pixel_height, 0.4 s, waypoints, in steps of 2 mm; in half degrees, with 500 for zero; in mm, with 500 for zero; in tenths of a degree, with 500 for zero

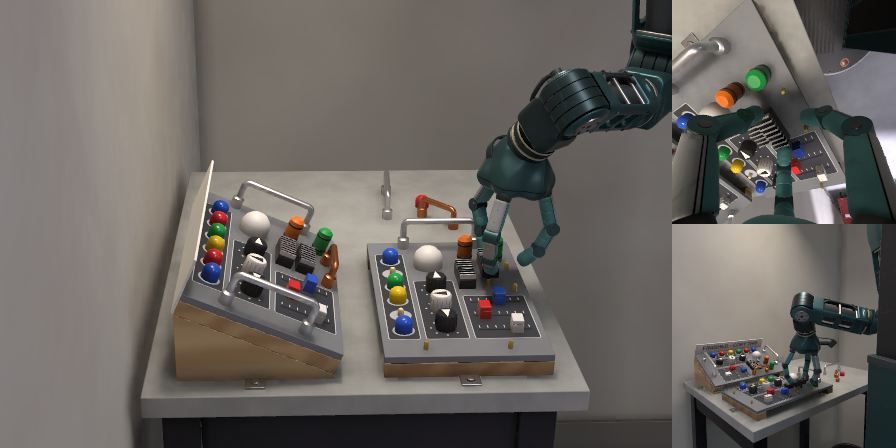R 222 620 1334, -11 99 -1, 53 5 -85, 50, tips 0 -35 152, 25 15 151, -31 18 152. Base. Camera 1546, 0 40 92, 100 -1 0

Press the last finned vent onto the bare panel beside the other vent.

R500255461500499497485t500504499i501500500m504497499 B500500500
